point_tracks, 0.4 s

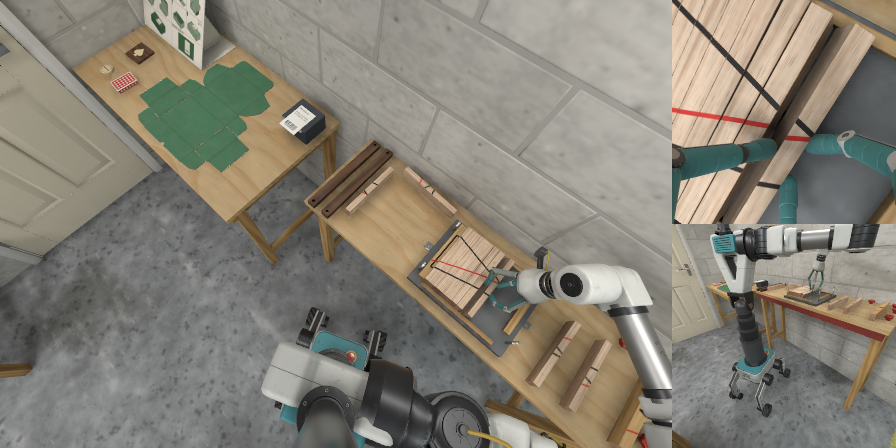R 446 181 899, -17 22 96, 70 71 -4, 28, tips 0 -13 199, 19 15 201, -19 15 201. Base. Head 20 69. Camera 1785, -1 -37 -93
0: (521.6, 285.0, 0.783)
1: (484.7, 280.0, 0.900)
2: (496.8, 292.1, 0.898)
3: (0.000, -0.013, 0.199)
4: (0.019, 0.015, 0.201)
5: (-0.019, 0.015, 0.201)
base: (0.000, 0.000, 0.000)
head: (0.342, 1.197)

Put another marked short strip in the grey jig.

0: (522.6, 284.6, 0.779)
1: (484.5, 278.8, 0.896)
2: (498.4, 292.6, 0.894)
3: (0.000, -0.020, 0.199)
4: (0.023, 0.015, 0.200)
5: (-0.023, 0.014, 0.200)
